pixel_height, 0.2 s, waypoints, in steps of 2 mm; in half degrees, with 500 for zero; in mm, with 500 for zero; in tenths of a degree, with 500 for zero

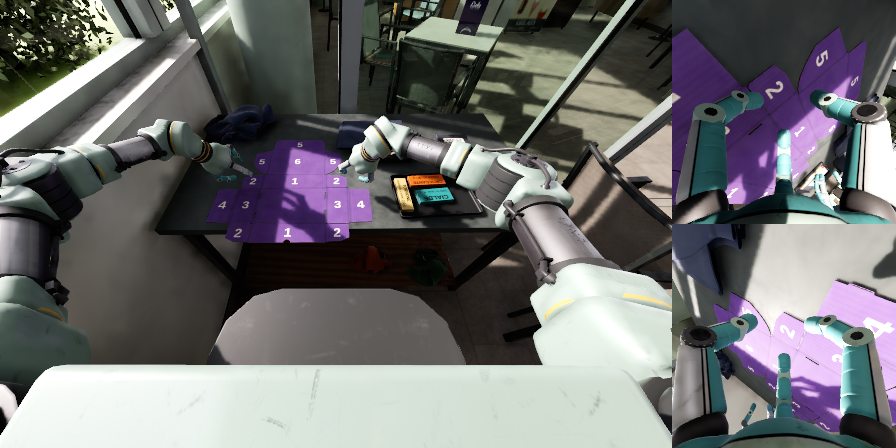R 66 518 593, -20 85 49, -32 42 -85, 58, tips 0 -42 146, 30 17 146, -30 17 146. L -328 523 594, 26 84 47, -12 -46 88, 58, tips 0 41 146, 30 -18 146, -30 -18 146. Base. Camera 1401, 0 82 58, 100 0 0

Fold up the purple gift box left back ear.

R351168433507489499502t500502500i504502500m496502500 L240169432502487495505t500498501i504498501m496498501 B500500500
